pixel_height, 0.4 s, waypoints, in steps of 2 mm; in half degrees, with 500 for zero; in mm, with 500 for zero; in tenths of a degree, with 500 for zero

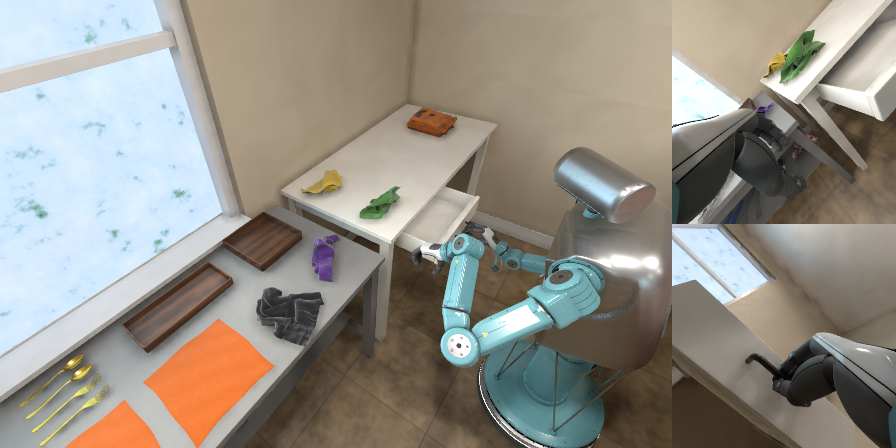R 524 1037 1133, -77 23 60, -18 -97 14, 0, tips 15 44 122, 21 51 123, 4 50 122. L 276 908 823, -7 99 7, 69 10 -71, 51, tips 15 -14 124, 21 -79 125, 4 -80 126. Base. Camera 1759, -3 65 76, 100 4 0

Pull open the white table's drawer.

R468231363501500501500t504530483i499479488m500496497 L426265426500500500499t500500500i500500500m500499500 B500500500
